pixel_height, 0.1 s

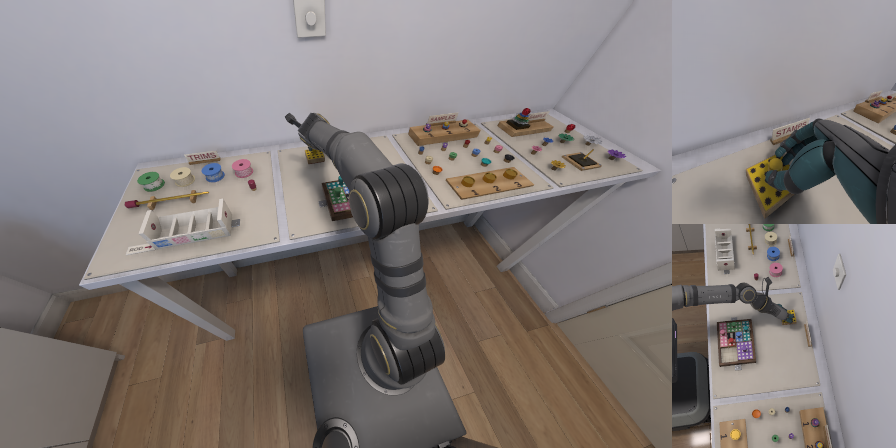R -70 427 658, -44 81 39, 66 0 75, 20, tips 13 24 105, 17 56 105, 3 56 105. Camera 475, 0 79 61, 100 0 0

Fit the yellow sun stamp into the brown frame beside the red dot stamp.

R314147043500500500496t500504499i500497499m500498499
